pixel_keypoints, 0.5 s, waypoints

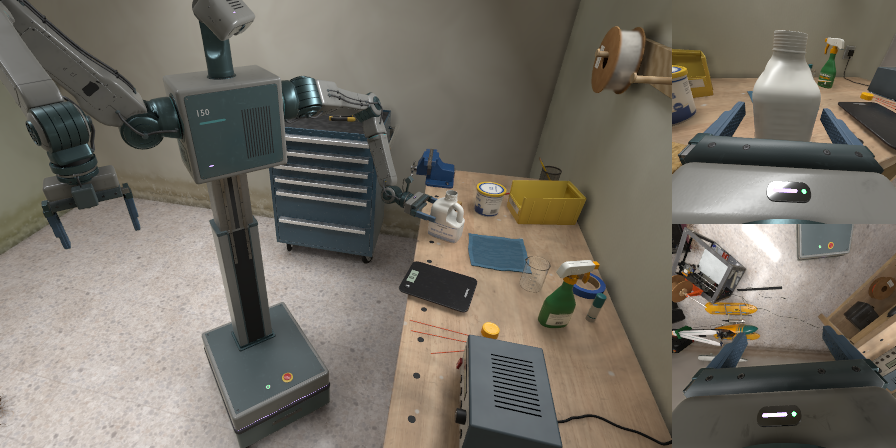R -449 15 760, 0 83 55, 87 -28 42, 110. L 392 -45 1503, 80 36 -48, -60 45 -66, 110. Camera 1768, 0 -83 -55

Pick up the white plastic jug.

R243427500 L580469490602496489616474490
